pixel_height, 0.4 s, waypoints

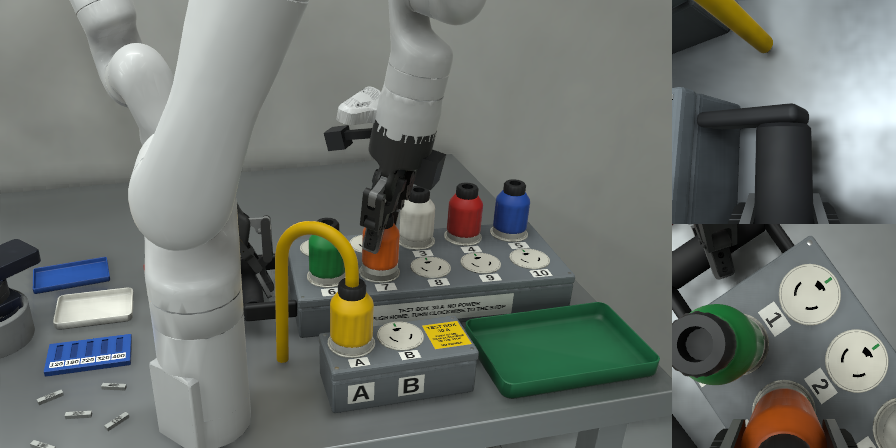R 59 429 814, -16 98 8, 43 0 90, 47. L -115 521 816, 45 86 -23, -89 42 -14, 29. Camera 557, 0 46 89, 100 0 0

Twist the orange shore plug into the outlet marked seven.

R379236115500507500491 L248288031501500501471
